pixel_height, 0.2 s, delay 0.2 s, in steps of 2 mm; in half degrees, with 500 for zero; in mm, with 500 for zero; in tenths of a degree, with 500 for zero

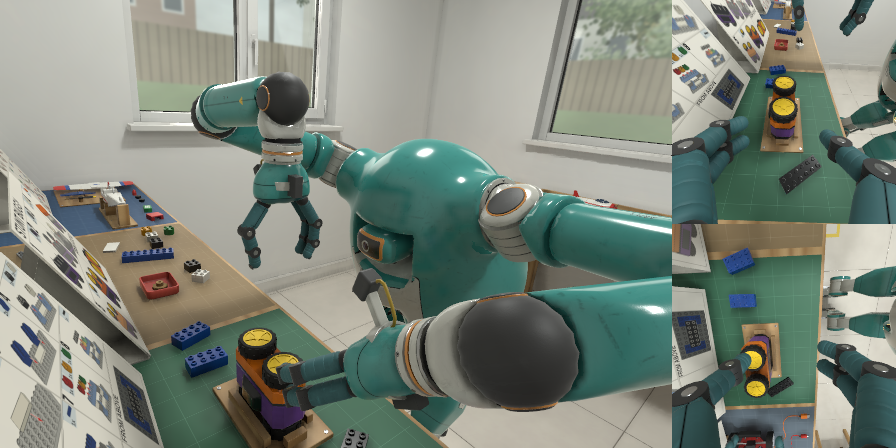R -73 241 574, 0 100 1, 78 -1 63, 72, tips 0 -45 146, 12 44 146, -12 45 147. L 8 286 365, -51 58 63, 78 0 62, 78, tips 0 48 145, 12 -47 146, -12 -47 146. Base. Camera 1255, 2 31 95, 100 -6 0

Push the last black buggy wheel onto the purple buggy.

done
